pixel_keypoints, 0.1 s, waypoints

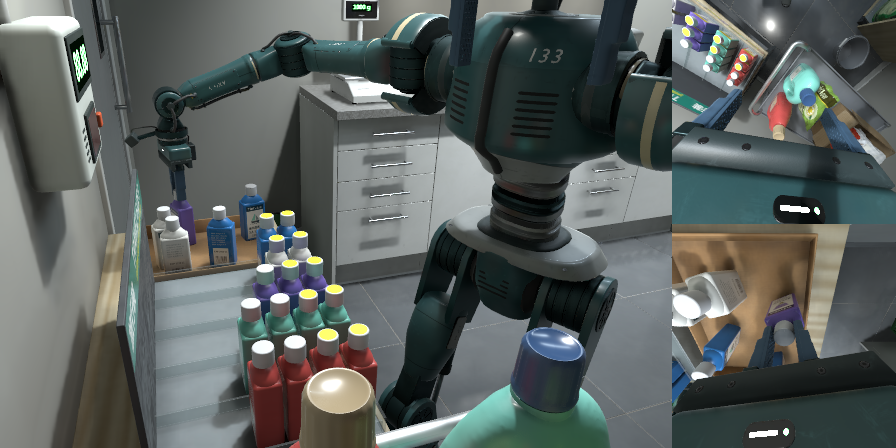R -366 -73 1184, -2 91 42, -52 -37 77, 26. L 151 -132 405, -2 91 42, 67 32 -67, 110. Base. Camera 529, 1 -91 -42

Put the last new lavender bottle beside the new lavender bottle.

R334344481343425485338418479 L716079497 B500500500
